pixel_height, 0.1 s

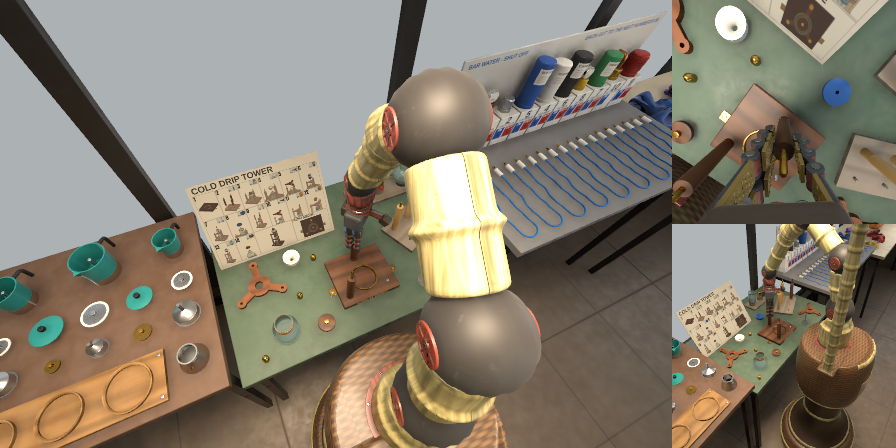R 63 829 514, 0 100 -1, 44 0 90, 23. Base. Head -23 55. Camera 961, 0 82 57, 100 0 0

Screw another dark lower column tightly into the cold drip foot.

R354240132500559500490
